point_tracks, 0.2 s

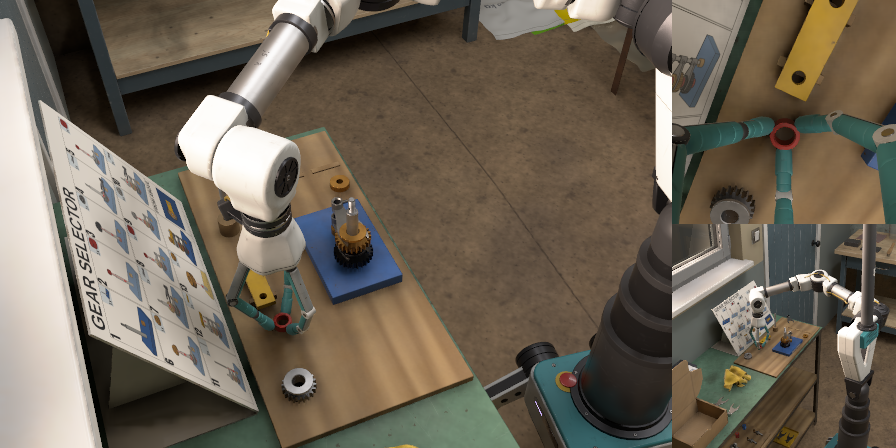R -75 135 1085, 4 68 73, 96 -23 17, 21, tips 0 -16 199, 15 9 199, -14 8 199. Base. Camera 911, -4 -68 -73
0: (272.9, 264.1, 0.997)
1: (266.8, 323.2, 1.081)
2: (295.0, 315.8, 1.088)
3: (0.000, -0.016, 0.199)
4: (0.015, 0.009, 0.199)
5: (-0.014, 0.008, 0.199)
base: (0.000, 0.000, 0.000)

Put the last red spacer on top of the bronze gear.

0: (278.0, 239.7, 0.974)
1: (276.5, 300.8, 1.059)
2: (294.9, 296.0, 1.064)
3: (0.000, -0.007, 0.195)
4: (0.002, 0.001, 0.194)
5: (-0.002, 0.000, 0.194)
